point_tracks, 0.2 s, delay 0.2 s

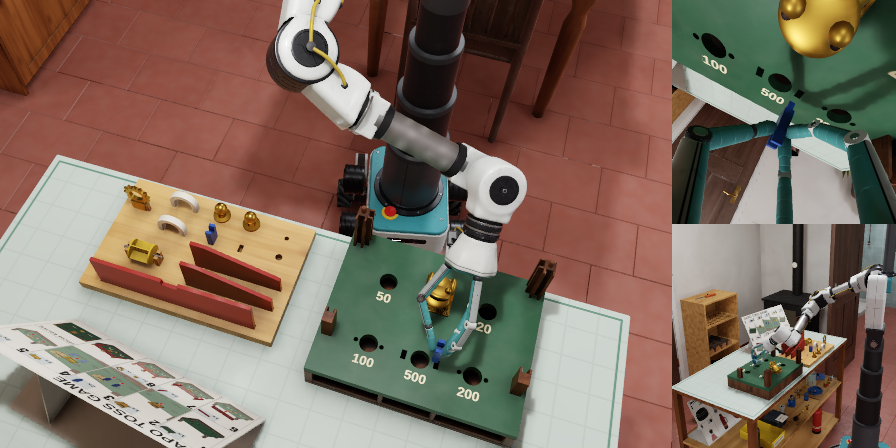R 181 210 1169, -25 93 26, 94 29 -16, 6, tips 0 -15 199, 5 4 197, -5 4 198. Base. Camera 1241, 2 -53 -85
0: (463.5, 282.4, 1.138)
1: (435.0, 344.9, 1.171)
2: (449.8, 349.8, 1.167)
3: (0.000, -0.015, 0.199)
4: (0.005, 0.004, 0.197)
5: (-0.005, 0.004, 0.198)
base: (0.000, 0.000, 0.000)

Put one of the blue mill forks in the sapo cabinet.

0: (464.0, 288.5, 1.151)
1: (437.9, 350.9, 1.183)
2: (449.3, 354.7, 1.180)
3: (0.000, 0.004, 0.192)
4: (0.000, -0.009, 0.193)
5: (0.000, -0.009, 0.193)
